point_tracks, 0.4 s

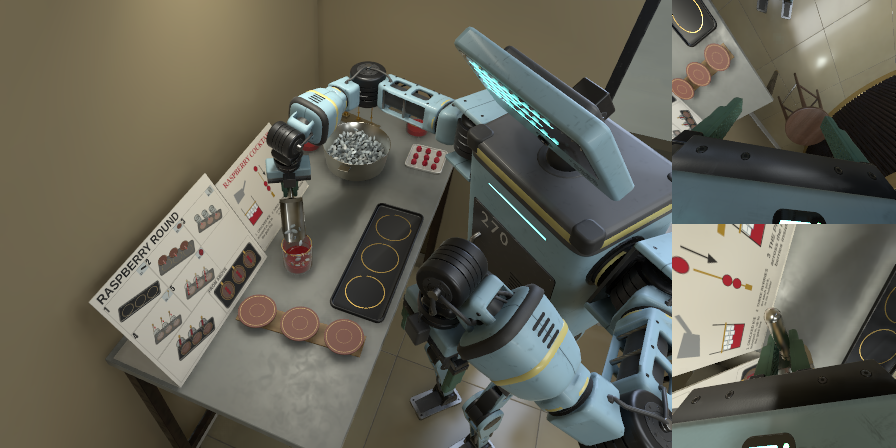R -124 -88 1364, -3 54 84, 99 -10 9, 15. L 146 203 796, -1 68 74, 43 67 -61, 110. Base. Camera 1970, 1 -68 -74
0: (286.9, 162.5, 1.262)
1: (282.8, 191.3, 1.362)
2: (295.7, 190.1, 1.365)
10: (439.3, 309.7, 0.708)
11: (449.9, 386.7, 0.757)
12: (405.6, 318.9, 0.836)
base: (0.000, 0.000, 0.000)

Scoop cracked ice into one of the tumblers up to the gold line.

0: (287.5, 165.6, 1.246)
1: (285.8, 190.9, 1.351)
2: (293.2, 190.2, 1.353)
10: (439.5, 309.7, 0.708)
11: (450.0, 386.7, 0.757)
12: (405.8, 318.9, 0.836)
